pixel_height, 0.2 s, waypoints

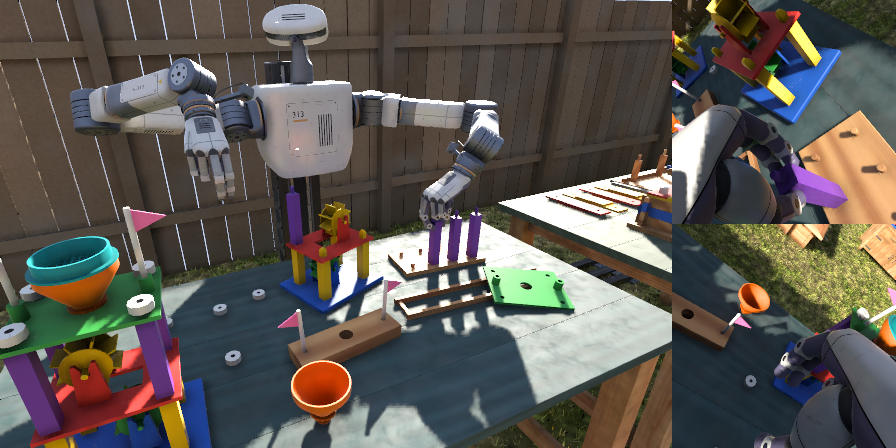R -233 227 730, 0 100 0, 39 0 -92, 53, tips 15 13 124, 24 80 125, 6 81 126, -10 40 66, -21 39 60. L 243 399 910, 1 100 0, 96 -1 28, 17, tips 15 -30 124, 24 -63 125, 5 -61 126, -10 -40 61, -21 -39 55. Base. Camera 529, -1 40 92, 100 4 0

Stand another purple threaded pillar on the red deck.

R222187302500500500501t500500500i500501500m500501500r500500500l500500500 L435221134500500500486t501481494i499508498m500509496r500500498l500499498 B500500500
